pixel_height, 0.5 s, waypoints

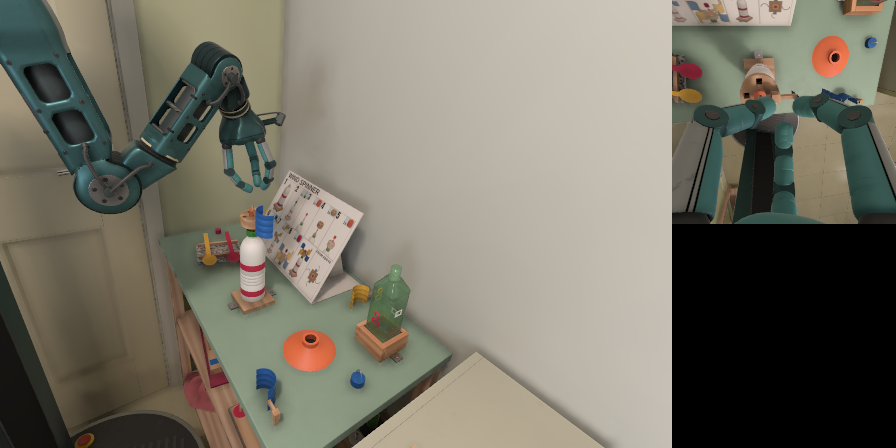R -150 246 684, 25 97 0, 10 -3 -99, 20, tips 0 -18 153, 16 9 152, -16 9 153. Base. Camera 587, 5 43 90, 99 -11 0

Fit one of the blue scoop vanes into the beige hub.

R256194312486501497500t500501499i500501500m499500499 B500500500
